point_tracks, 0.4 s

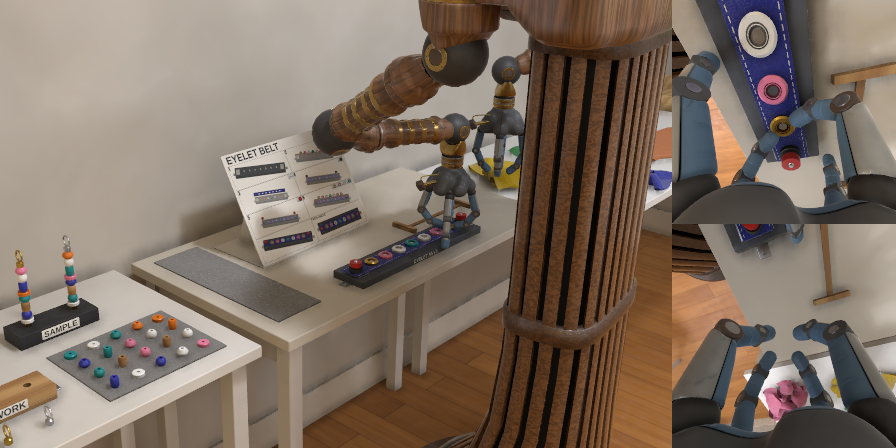R 471 -164 2534, -1 93 38, 25 -36 90, 42, tips 0 -31 179, 31 1 179, 0 31 179, -31 0 179. L 308 9 2419, -2 93 38, -99 -8 15, 29, tips 0 24 160, 116 0 177, 0 -25 163, -116 0 177. Base. Camera 942, 1 -93 -38
0: (500.8, 126.4, 2.489)
1: (496.6, 169.8, 2.507)
2: (498.4, 163.3, 2.562)
3: (0.000, -0.031, 0.179)
4: (0.031, 0.001, 0.179)
5: (0.000, 0.031, 0.179)
6: (-0.031, 0.000, 0.179)
10: (449.5, 185.5, 2.374)
11: (437.8, 225.7, 2.423)
12: (455.5, 227.1, 2.415)
13: (0.000, 0.024, 0.160)
14: (0.116, 0.000, 0.177)
15: (0.000, -0.025, 0.163)
16: (-0.116, 0.000, 0.177)
base: (0.000, 0.000, 0.000)

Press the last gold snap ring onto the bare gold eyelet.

0: (500.9, 126.2, 2.488)
1: (496.7, 169.6, 2.506)
2: (498.5, 163.1, 2.561)
3: (0.000, -0.030, 0.178)
6: (-0.030, 0.000, 0.179)
10: (449.6, 184.4, 2.372)
11: (441.0, 225.0, 2.420)
12: (453.2, 225.9, 2.415)
13: (0.000, 0.005, 0.148)
15: (0.000, 0.007, 0.137)
16: (-0.115, 0.000, 0.177)
